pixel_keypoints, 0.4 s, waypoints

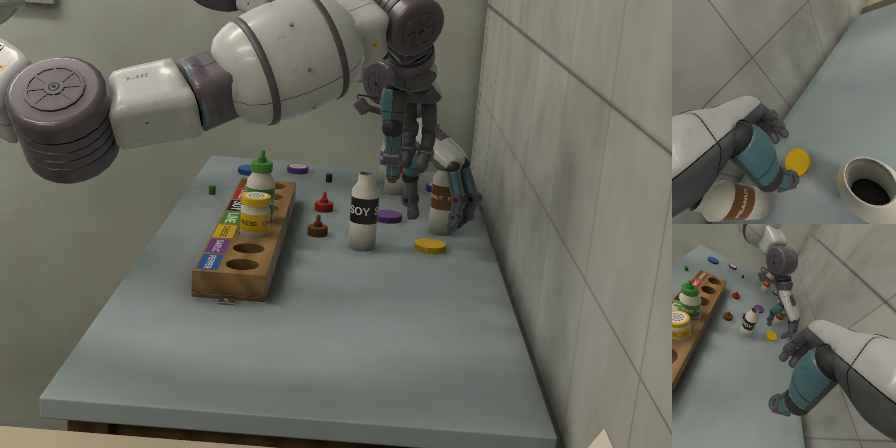R 100 -89 1472, -7 95 29, 41 -24 88, 64, tips 22 16 154, 34 100 155, 9 100 155. L 173 -17 1776, -5 96 28, -82 -20 54, 63, tips 22 -16 153, 34 -99 155, 9 -99 155. Base. Camera 554, 7 -95 -29

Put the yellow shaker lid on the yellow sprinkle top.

R574285500556415499577398501t500499500i500501500m500500500 L601403504574495504617510503t500500500i500499500m500501500 B500500500
